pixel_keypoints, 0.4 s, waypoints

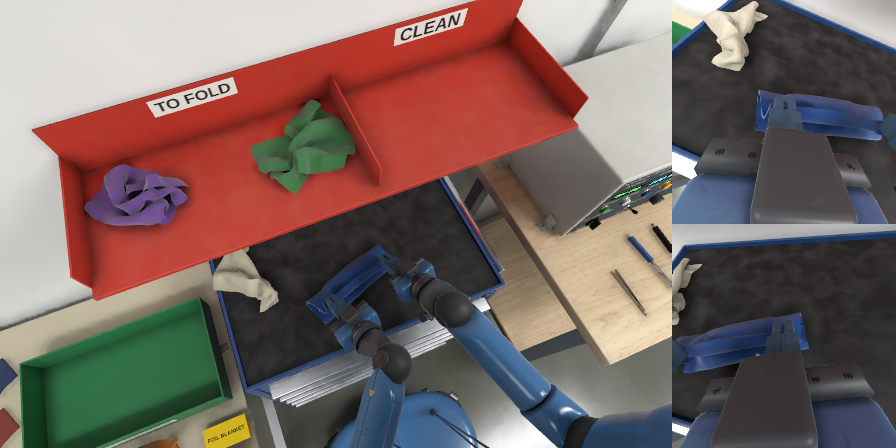R 123 89 981, -51 -37 78, 79 -55 25, 4. L -7 182 937, -51 -37 78, 79 -56 25, 4. Base. Camera 991, -2 -44 -90

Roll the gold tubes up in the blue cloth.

R585597501547565500557555501 L528667501502618500496625502
